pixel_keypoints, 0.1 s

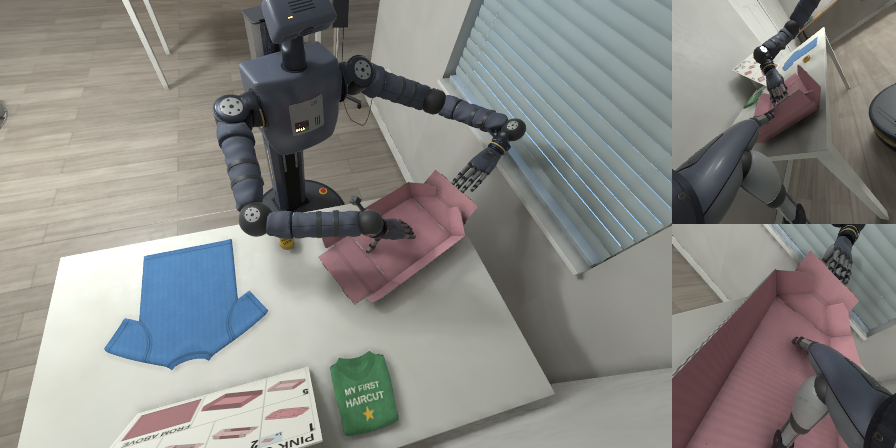R 165 52 1036, -5 55 84, 86 -40 31, 96, tips 1 -29 112, 25 135 106, 1 144 111, -16 136 106, -37 122 88. L 464 -155 1105, -24 66 72, 70 -40 59, 96, tips 16 31 114, 25 -138 103, 4 -144 111, -17 -139 104, -37 -122 87. Base. Camera 1677, 5 -53 -85

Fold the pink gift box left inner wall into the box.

R555496509532535507560515509t498503501i500500500m498493506r500500500l500500501 L645395500633428500619443500t500500500i500500500m500500500r500500500l500500500 B500500500
